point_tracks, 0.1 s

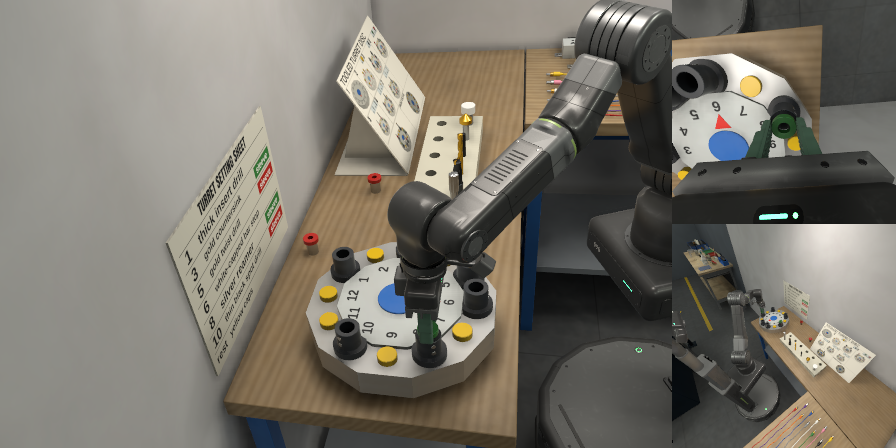R 146 163 1012, 12 79 60, -23 61 -76, 33. Base. Camera 895, -13 -79 -60
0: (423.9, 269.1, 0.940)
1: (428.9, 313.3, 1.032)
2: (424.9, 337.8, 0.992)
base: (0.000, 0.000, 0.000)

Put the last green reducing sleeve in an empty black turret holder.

0: (424.6, 272.1, 0.945)
1: (428.9, 319.2, 1.031)
2: (426.0, 336.9, 1.002)
